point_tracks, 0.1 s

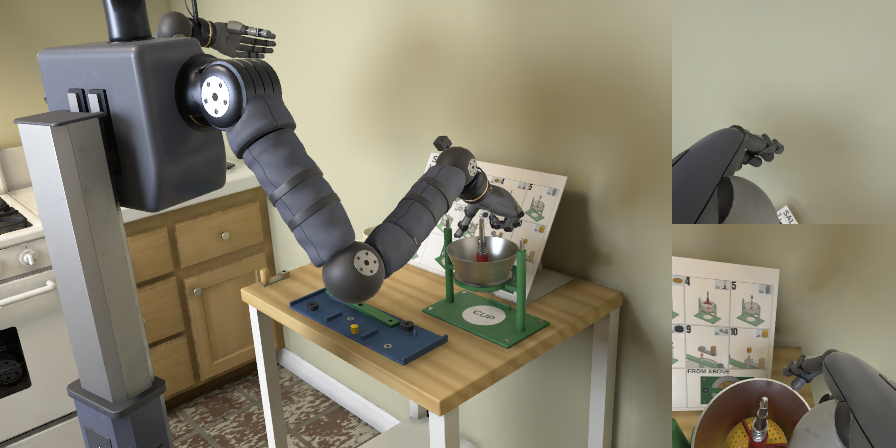R 306 8 1352, -2 71 70, 96 -18 21, 96, tips 15 -12 123, 24 106 124, 6 98 126, -10 40 66, -22 39 59. L -158 -440 1554, 99 10 3, 1 17 -98, 96, tips 15 12 123, 21 -106 124, 4 -106 125, -13 -107 122, -28 -104 102. Base. Camera 693, -8 -94 -33
0: (496.5, 182.5, 1.267)
1: (458.7, 231.9, 1.340)
2: (510.7, 221.8, 1.364)
3: (0.015, -0.012, 0.123)
4: (0.024, 0.106, 0.124)
5: (0.006, 0.098, 0.126)
6: (-0.010, 0.040, 0.066)
7: (-0.022, 0.039, 0.059)
10: (216.3, 29.9, 1.551)
11: (265.3, 32.7, 1.497)
12: (269.6, 37.9, 1.611)
13: (0.015, 0.012, 0.123)
14: (0.021, -0.106, 0.124)
15: (0.004, -0.106, 0.125)
16: (-0.013, -0.107, 0.122)
17: (-0.028, -0.104, 0.102)
base: (0.000, 0.000, 0.000)

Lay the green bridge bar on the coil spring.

4: (0.023, 0.106, 0.124)
5: (0.006, 0.107, 0.125)
7: (-0.021, 0.039, 0.060)
10: (216.3, 29.8, 1.550)
11: (265.3, 32.7, 1.497)
12: (269.6, 37.9, 1.611)
